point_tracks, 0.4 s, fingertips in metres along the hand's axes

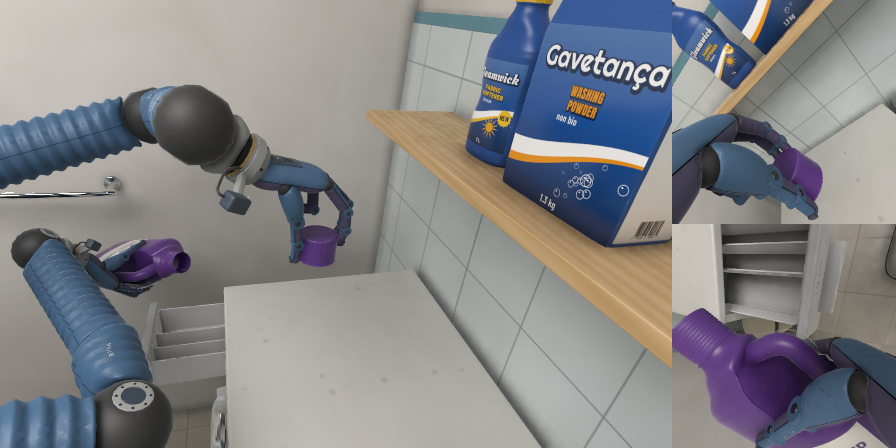R -480 84 1006, 47 -30 83, 10 95 28, 82, tips 5 8 146, 25 103 142, 7 108 142, -9 111 136. L -33 30 587, 14 80 58, -88 37 -30, 54, tips 14 -10 146, 24 -79 143, 6 -79 144, -10 -36 57. Camera 675, 8 -87 -48
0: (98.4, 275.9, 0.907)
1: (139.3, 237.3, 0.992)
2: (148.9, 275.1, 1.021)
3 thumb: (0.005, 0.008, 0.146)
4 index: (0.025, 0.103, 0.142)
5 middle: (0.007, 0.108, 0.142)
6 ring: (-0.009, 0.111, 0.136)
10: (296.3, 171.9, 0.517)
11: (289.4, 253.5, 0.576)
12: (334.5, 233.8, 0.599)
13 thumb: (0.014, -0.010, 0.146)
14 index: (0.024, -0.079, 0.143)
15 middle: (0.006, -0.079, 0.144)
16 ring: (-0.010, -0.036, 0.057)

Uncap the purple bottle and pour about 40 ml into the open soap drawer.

0: (98.1, 275.4, 0.905)
1: (140.0, 239.7, 0.993)
2: (147.7, 271.9, 1.018)
3 thumb: (0.017, 0.060, 0.142)
4 index: (0.021, 0.063, 0.139)
5 middle: (0.006, 0.083, 0.140)
6 ring: (-0.011, 0.098, 0.138)
10: (296.2, 171.9, 0.517)
11: (294.0, 251.3, 0.578)
12: (329.9, 235.6, 0.596)
13 thumb: (0.018, -0.060, 0.142)
14 index: (0.020, -0.046, 0.133)
15 middle: (0.006, -0.048, 0.132)
16 ring: (-0.009, -0.035, 0.058)
